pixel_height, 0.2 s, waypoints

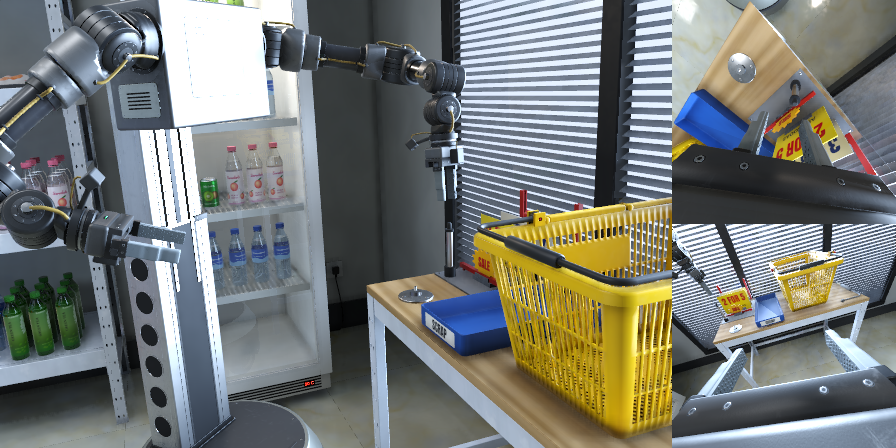R -269 232 874, 94 30 18, 19 -2 -98, 110. L 259 289 1420, 2 99 -12, 63 8 77, 44. Base. Camera 505, -1 24 97, 100 6 0

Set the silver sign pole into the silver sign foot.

R173245273 L448201196511460504500 B500500500
